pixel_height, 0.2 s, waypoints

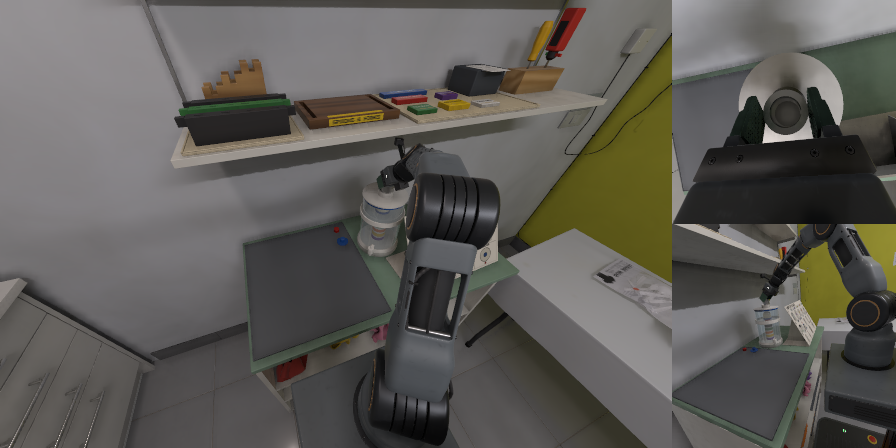R 183 422 678, -21 73 65, 95 -1 31, 53. Base. Camera 745, 0 68 73, 100 0 0

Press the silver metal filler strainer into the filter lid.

R386186297498499499491 B500500500
